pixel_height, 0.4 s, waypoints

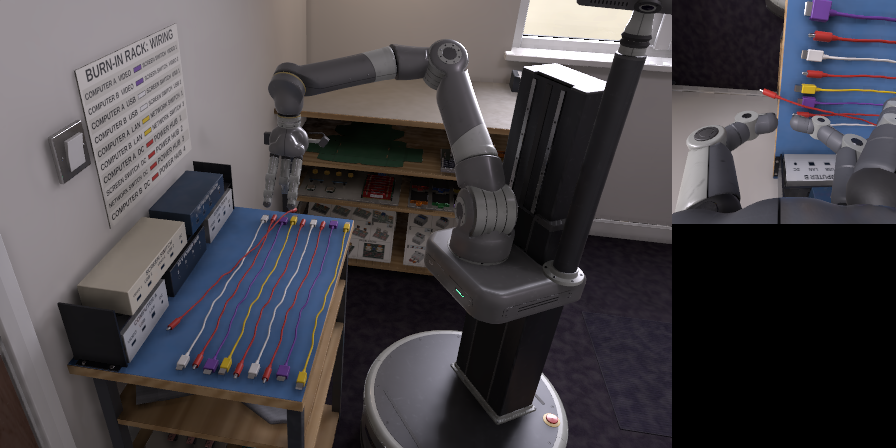R -106 679 1280, -1 100 -7, -13 -7 -99, 14, tips 0 -20 158, 30 125 157, 0 18 160, -30 125 157. Base. Camera 756, 1 52 85, 100 -3 0

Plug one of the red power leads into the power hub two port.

R290184081503580499499t500500500i500500499m500500500r500500500 B500500500
